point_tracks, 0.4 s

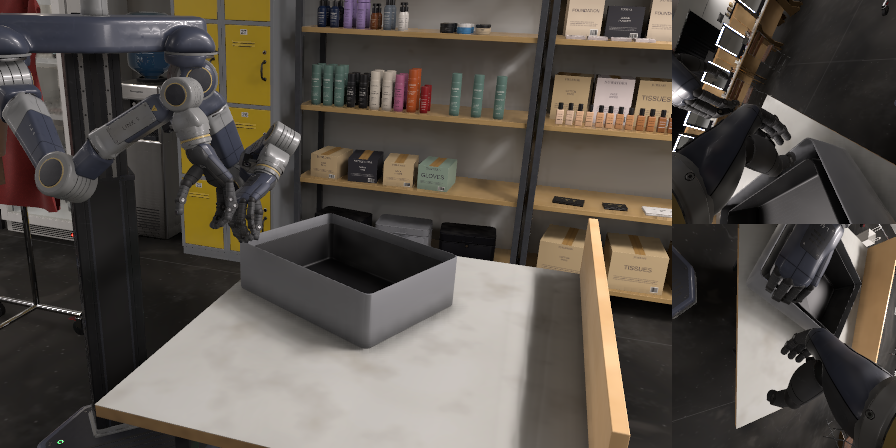R -271 -17 1303, -26 94 -21, 77 33 55, 62, tips 15 8 124, 21 85 125, 4 85 125, -12 86 122, -28 88 109. L -194 25 1472, 10 99 8, 69 -13 71, 19, tips 15 -30 124, 21 -64 125, 4 -64 126, -13 -64 121, -28 -66 109. Camera 654, 3 -94 -33
0: (215.6, 158.4, 1.327)
1: (178.7, 207.4, 1.280)
2: (215.6, 221.5, 1.325)
3: (0.015, 0.008, 0.124)
4: (0.021, 0.085, 0.125)
5: (0.004, 0.085, 0.125)
6: (-0.012, 0.086, 0.122)
7: (-0.028, 0.088, 0.109)
10: (242.1, 180.6, 1.462)
11: (254.7, 233.1, 1.486)
12: (240.8, 235.5, 1.459)
13: (0.015, -0.030, 0.124)
14: (0.021, -0.064, 0.125)
15: (0.004, -0.064, 0.126)
16: (-0.013, -0.064, 0.121)
17: (-0.028, -0.066, 0.109)

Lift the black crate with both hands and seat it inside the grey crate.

0: (215.6, 158.8, 1.327)
1: (178.7, 207.8, 1.280)
2: (215.6, 222.0, 1.325)
10: (242.7, 189.6, 1.469)
11: (254.9, 241.8, 1.494)
12: (241.1, 244.3, 1.466)
13: (0.015, -0.029, 0.125)
14: (0.021, -0.064, 0.126)
